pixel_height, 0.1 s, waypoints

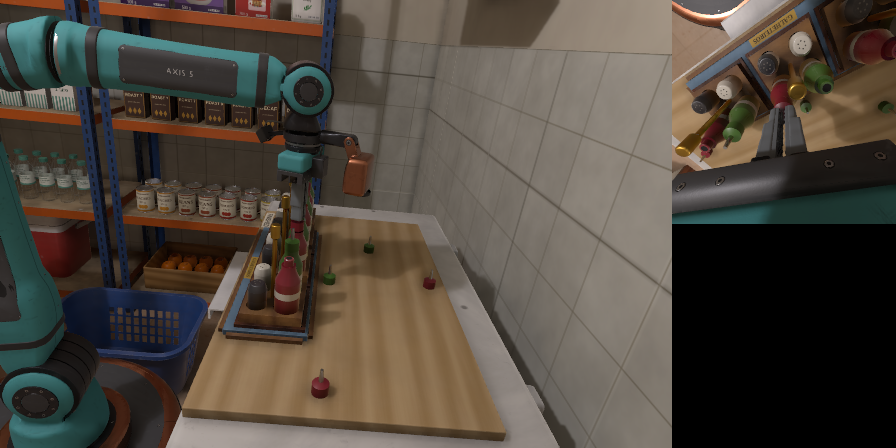R -42 301 738, 0 100 0, 29 0 96, 5. Camera 472, 4 39 92, 100 -9 0

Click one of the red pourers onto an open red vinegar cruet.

R297215164500500500495
